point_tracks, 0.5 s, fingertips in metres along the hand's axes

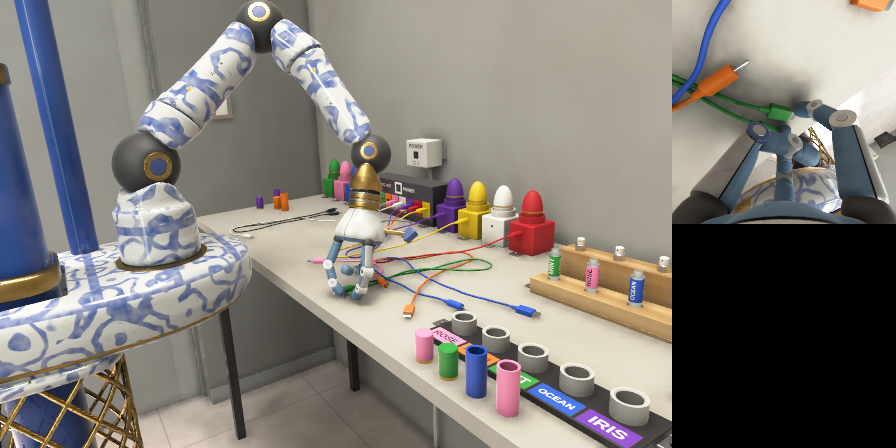R 30 121 879, -14 99 -1, -63 -9 -77, 31, tips 0 29 103, 18 11 146, -18 11 146. Base. Camera 360, -7 -96 -26
0: (360.3, 224.2, 0.881)
1: (359.6, 289.1, 0.899)
2: (342.8, 289.5, 0.860)
3 thumb: (0.000, 0.029, 0.103)
4 index: (0.018, 0.011, 0.146)
5 middle: (-0.018, 0.011, 0.146)
base: (0.000, 0.000, 0.000)

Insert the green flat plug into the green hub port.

0: (367.3, 221.5, 0.893)
1: (366.4, 285.6, 0.912)
2: (350.3, 285.8, 0.873)
4 index: (0.019, 0.010, 0.146)
5 middle: (-0.018, 0.010, 0.147)
